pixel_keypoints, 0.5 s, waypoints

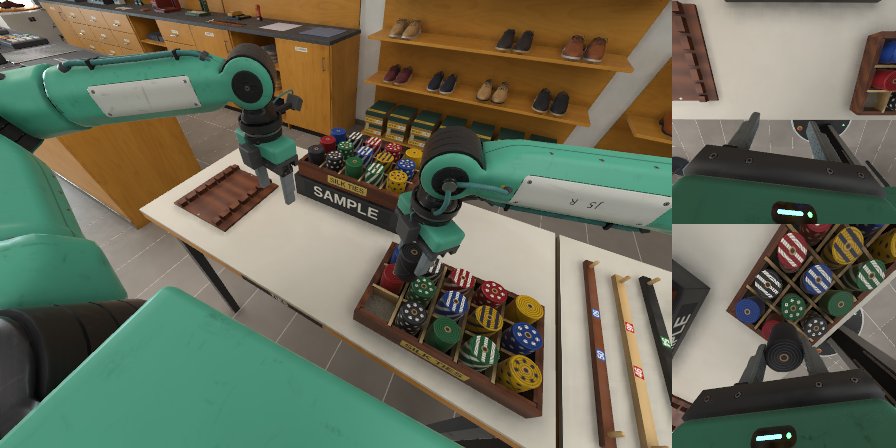R 145 62 466, 0 67 74, 34 70 -63, 49. L -123 -72 510, 0 67 74, 76 49 -44, 70. Base. Camera 563, 0 -67 -74

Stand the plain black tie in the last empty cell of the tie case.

R565519481547559480558601486 L428366500 B500500500
